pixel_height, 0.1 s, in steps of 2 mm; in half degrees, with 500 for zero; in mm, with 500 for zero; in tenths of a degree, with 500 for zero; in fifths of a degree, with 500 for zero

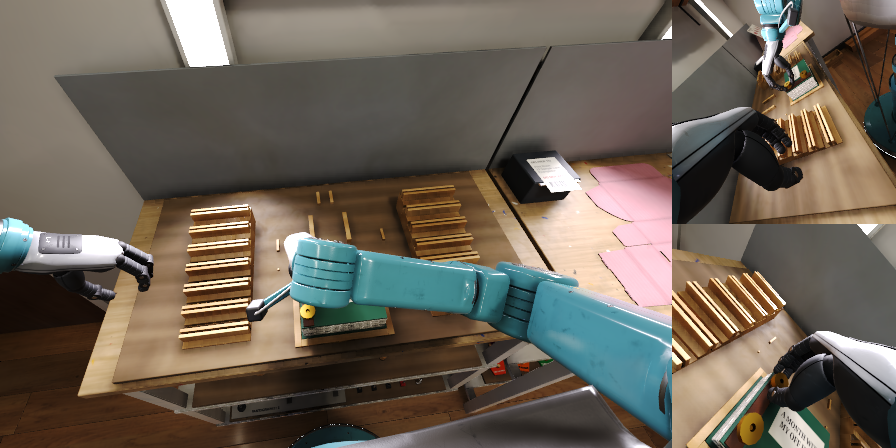R -58 493 263, 0 100 0, -28 0 96, 22, tips 15 28 124, 24 64 126, 7 66 126. L -330 438 217, 0 100 0, -89 0 -46, 33, tips 15 -23 124, 24 -71 125, 7 -70 126. Base. Head -12 52. Camera 1382, 0 79 62, 100 0 0

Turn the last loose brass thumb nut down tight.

R303277445499454500507t500496500i500502500m500504500 L124287472500500500501t500501500i500500500m500500500 B500500500 E500500
